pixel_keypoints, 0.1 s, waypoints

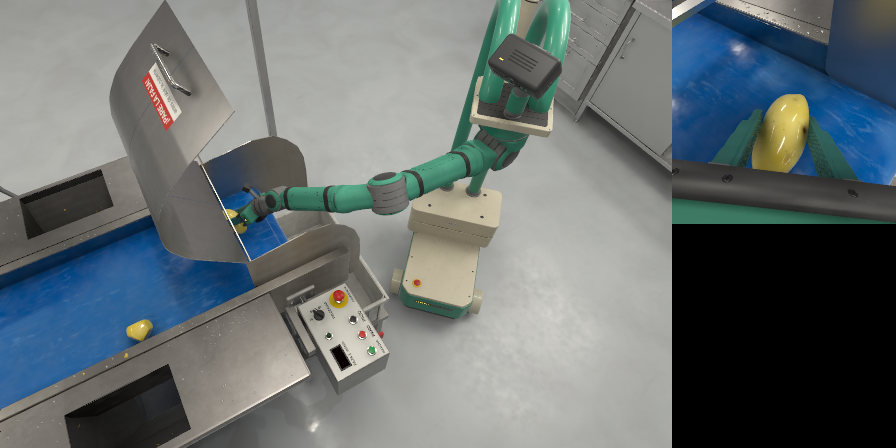R -379 -18 1654, -72 23 65, 43 -59 68, 61. Camera 2309, 0 -56 -83

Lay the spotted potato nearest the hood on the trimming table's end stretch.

R427471466400492469411475466
